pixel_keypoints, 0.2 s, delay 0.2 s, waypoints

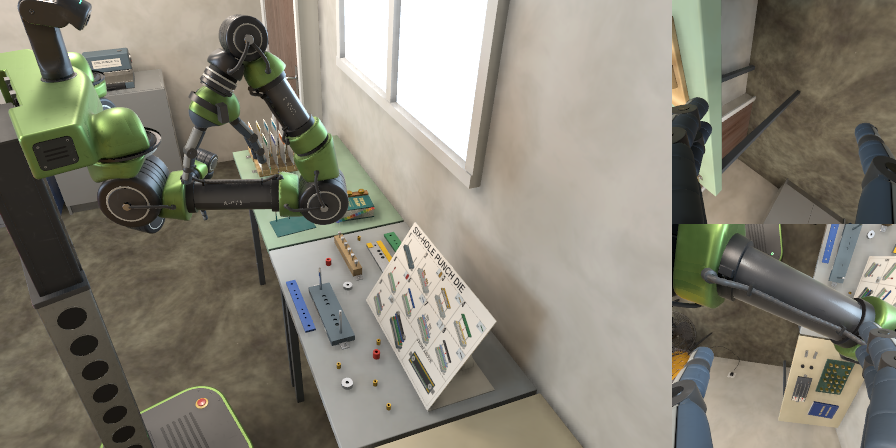R -213 -112 971, 2 82 57, 83 -33 45, 126, tips 0 -75 146, 12 74 147, -12 74 147. L -462 -75 2029, 30 49 82, -75 65 -11, 126, tips 0 75 145, 12 -74 147, -12 -74 147. Base. Camera 1935, -2 -82 -57

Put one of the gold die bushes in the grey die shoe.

R377310491 L367441496368484497397449496
